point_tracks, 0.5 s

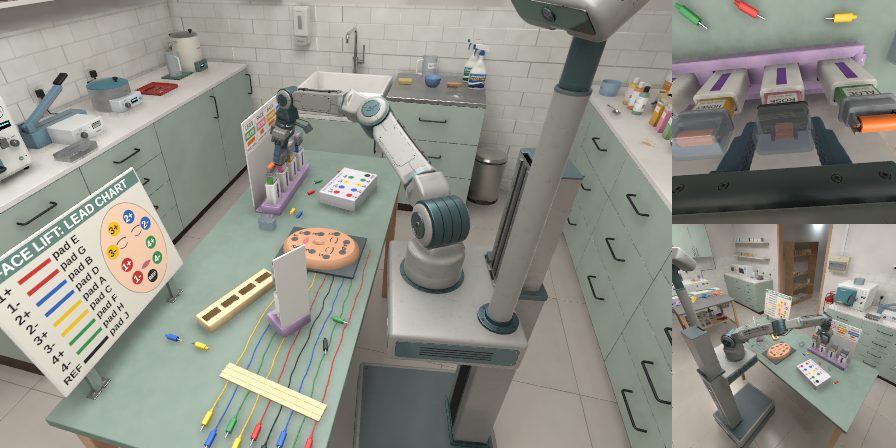R -208 -255 1489, -23 75 62, -27 56 -78, 56. Base. Camera 831, -1 -81 -58
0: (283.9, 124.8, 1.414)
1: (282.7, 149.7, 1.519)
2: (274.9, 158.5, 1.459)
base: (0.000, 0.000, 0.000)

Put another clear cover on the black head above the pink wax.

0: (283.8, 124.9, 1.414)
1: (283.3, 148.9, 1.524)
2: (274.1, 159.5, 1.453)
